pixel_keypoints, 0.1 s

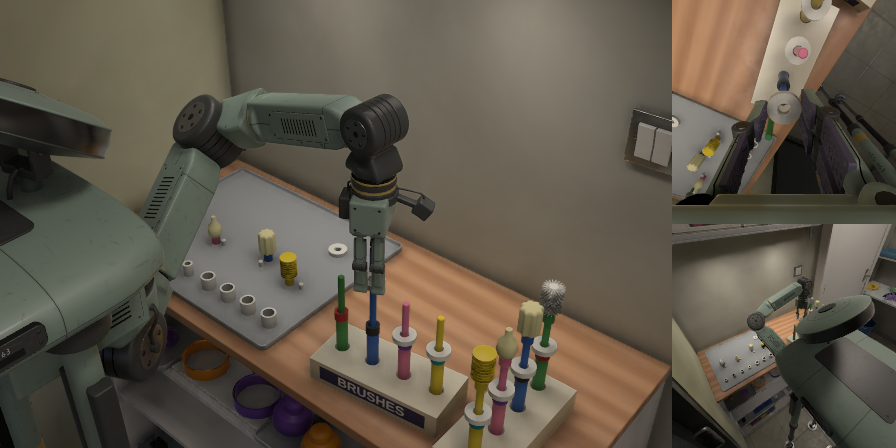R 55 72 1252, 2 82 57, -24 55 -80, 35. Base. Camera 993, -2 -82 -57

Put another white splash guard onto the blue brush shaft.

R536477505538561503532592506 B500500500
